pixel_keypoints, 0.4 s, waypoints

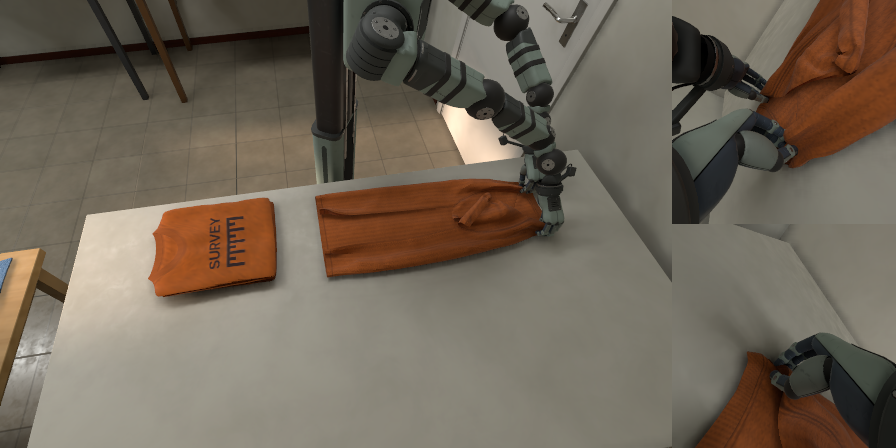R 607 8 1061, 4 54 84, 16 83 -54, 5, tips 14 34 101, 18 50 104, 3 53 103, -11 52 102. L 584 -115 1139, 1 54 84, -17 -83 54, 0, tips 14 -36 102, 18 -49 105, 4 -48 105, -11 -44 102. Base. Camera 1701, -2 -54 -84

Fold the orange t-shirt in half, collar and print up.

R724467506701496508706509503t500497502i500499500m500501502r500497500 L700406503681441503684449503t503468480i498523489m500511495r500501499 B500500500
